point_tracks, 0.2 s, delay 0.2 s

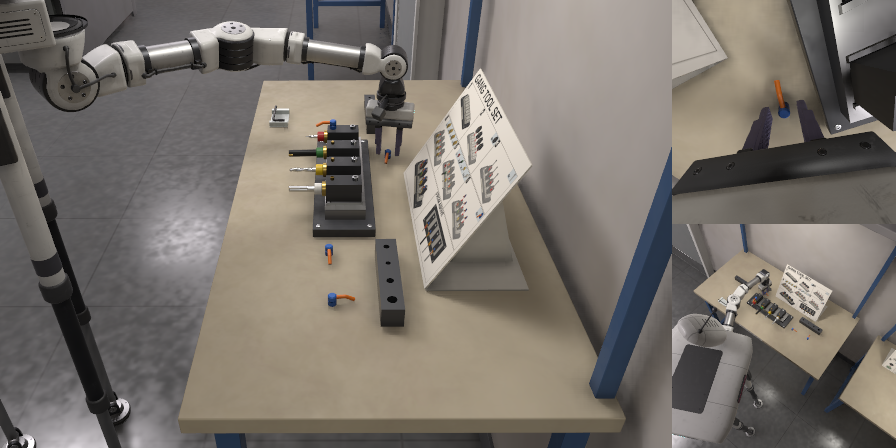R 130 -186 1526, 0 82 58, -98 -11 15, 36. Base. Camera 1610, 0 -82 -57
0: (389.7, 103.8, 1.457)
1: (398.2, 149.5, 1.522)
2: (376.0, 147.5, 1.530)
base: (0.000, 0.000, 0.000)

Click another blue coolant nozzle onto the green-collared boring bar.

0: (389.7, 105.5, 1.460)
1: (391.2, 150.4, 1.528)
2: (383.2, 149.7, 1.531)
